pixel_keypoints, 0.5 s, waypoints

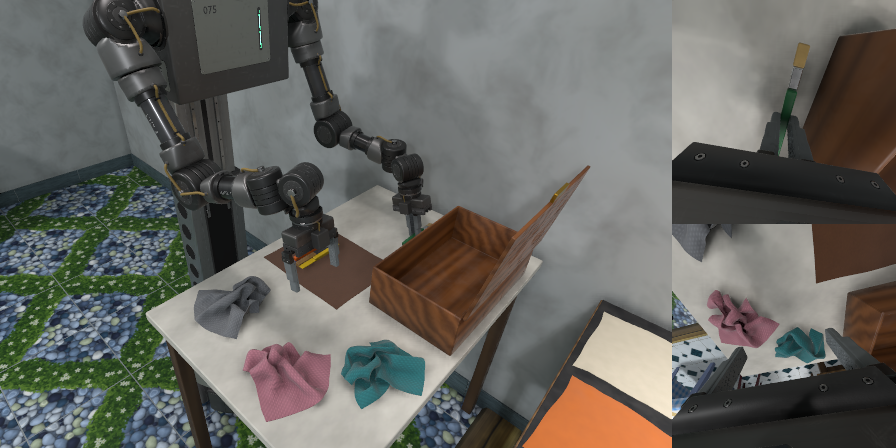R -45 107 945, 11 89 44, 69 -39 61, 110. L 245 25 1338, 18 91 38, 73 14 -67, 12. Base. Camera 822, 4 -82 -57

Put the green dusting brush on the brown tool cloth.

R471498500457592500499552500 L515462440520518457514514450 B500500500
